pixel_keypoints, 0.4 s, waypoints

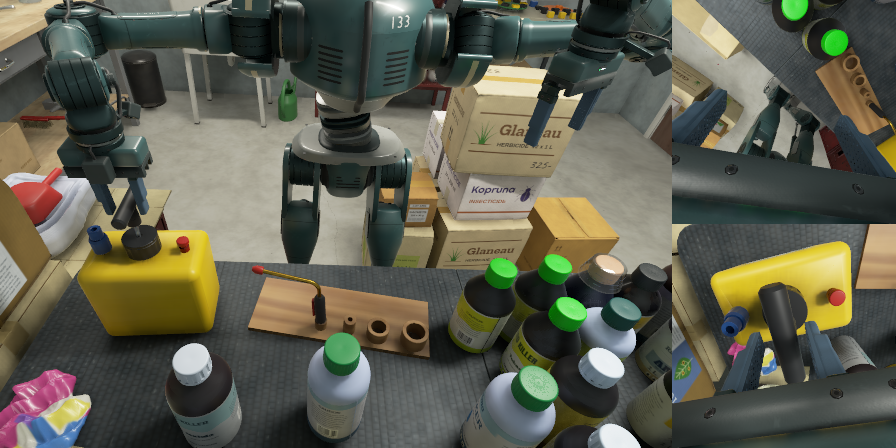R -350 -30 657, -6 74 67, 100 -1 10, 42. L 361 -156 646, -5 75 66, -85 32 -43, 110. Base. Camera 731, 6 -74 -66

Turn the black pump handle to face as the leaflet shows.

R268380503282473504300473500 L752245500 B500500500
